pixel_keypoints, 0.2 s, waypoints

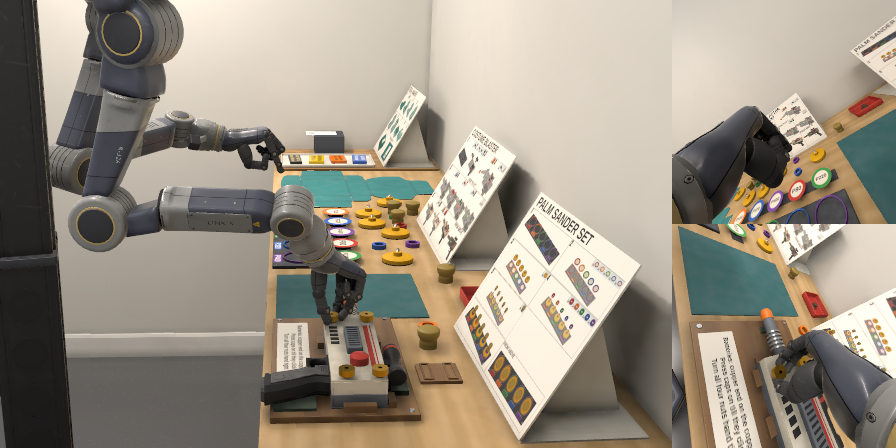R -5 157 1482, -1 96 27, 68 -19 71, 15, tips 12 31 124, 24 62 125, 5 59 123, -10 40 59, -21 40 54. L -127 -123 1886, 64 73 24, -77 62 14, 0, tips 21 -44 80, 17 -48 125, 6 -44 74, -10 -40 66, -22 -39 59. Base. Camera 614, 1 -96 -27

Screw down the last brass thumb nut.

R497534502491634506500629498t507519494i498491497m500497498r500501498l500501498 L407355500t500500501i500500500m500500500r500500500l500500500 B500500500
